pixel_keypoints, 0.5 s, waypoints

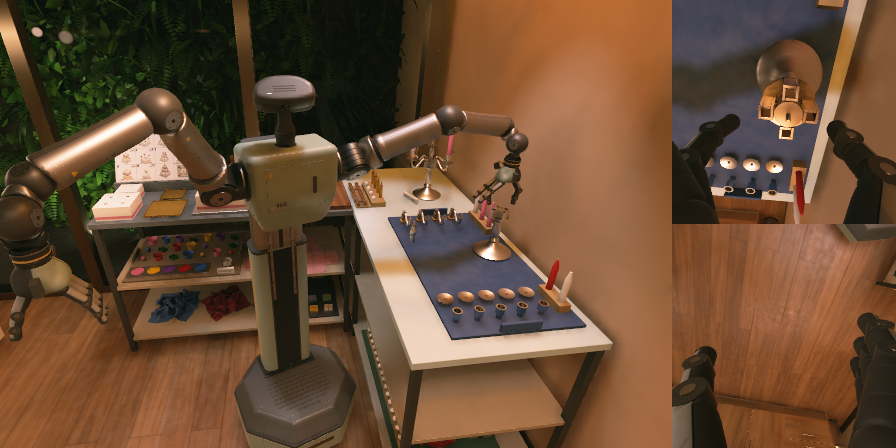R -550 195 790, -1 88 48, 89 -21 40, 126, tips 0 -75 145, 23 74 147, 0 74 147, -23 74 147. L 656 -92 1564, -4 88 48, 99 -3 14, 83, tips 0 51 145, 23 -103 129, 0 -50 147, -23 -103 129. Base. Camera 914, 1 -88 -48

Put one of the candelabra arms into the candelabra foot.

R205570500182661500267627500 L670436511673477509652477511t500492500i500499500m500506500r500499500 B500500500
